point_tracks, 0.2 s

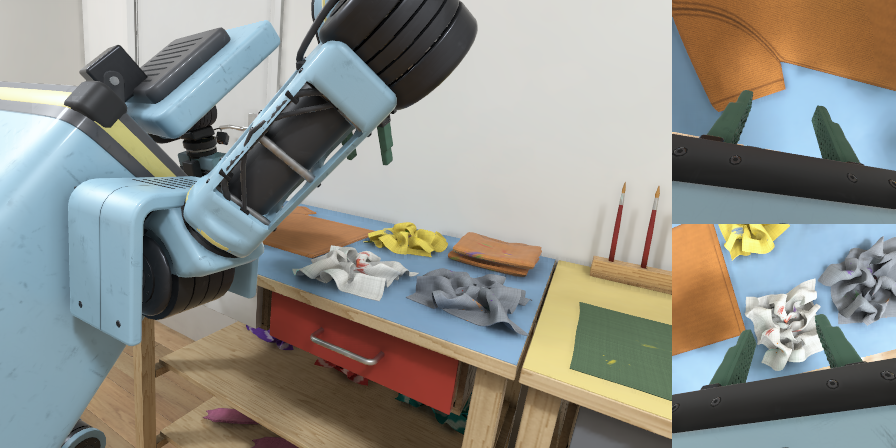R 58 -125 722, 21 79 58, 79 21 -57, 66. L -283 -45 927, 5 89 45, 85 19 -49, 66. Base. Camera 1058, 9 -97 -23
0: (355.7, 87.2, 0.653)
1: (348.1, 150.7, 0.747)
2: (388.3, 156.1, 0.697)
10: (201.4, 152.6, 0.874)
11: (225.2, 206.6, 0.906)
12: (198.9, 200.2, 0.948)
base: (0.000, 0.000, 0.000)

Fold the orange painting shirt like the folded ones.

0: (340.0, 107.9, 0.681)
1: (334.8, 166.4, 0.774)
2: (371.3, 172.6, 0.728)
10: (192.3, 156.2, 0.873)
11: (218.0, 208.8, 0.911)
12: (193.2, 202.7, 0.952)
